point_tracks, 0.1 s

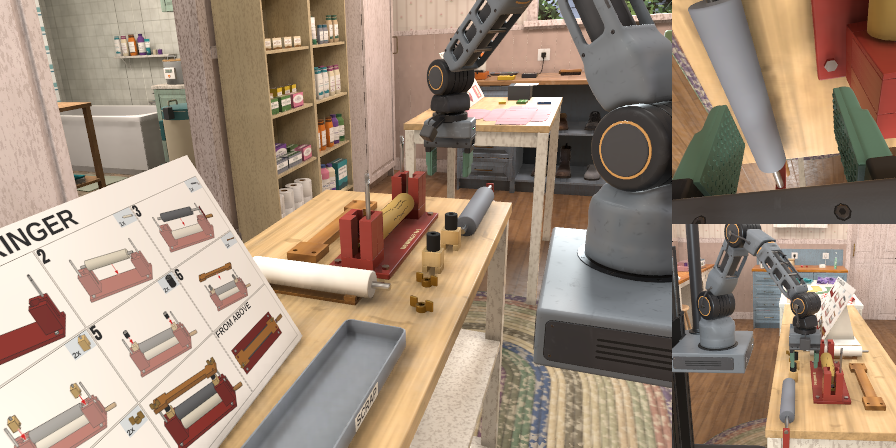R 237 -115 1154, 6 94 34, -91 -9 40, 62. Base. Camera 420, -6 -94 -34
0: (449.0, 109.9, 1.113)
1: (468.0, 168.7, 1.138)
2: (429.2, 166.8, 1.171)
base: (0.000, 0.000, 0.000)

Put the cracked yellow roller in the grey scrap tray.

0: (429.9, 102.3, 1.084)
1: (449.7, 162.9, 1.109)
2: (410.4, 161.1, 1.141)
